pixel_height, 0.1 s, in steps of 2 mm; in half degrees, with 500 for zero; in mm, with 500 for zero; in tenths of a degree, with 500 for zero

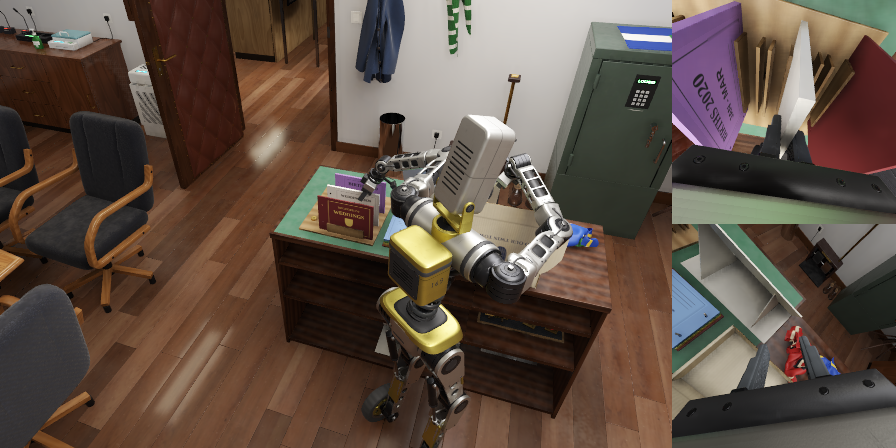R 621 1039 1530, 6 77 64, 73 -47 50, 42. L 82 1218 1690, -43 89 16, -36 0 -93, 10. Base. Camera 2170, -2 63 78, 100 2 0

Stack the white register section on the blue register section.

R503180566 L361193484500500500491 B500500500
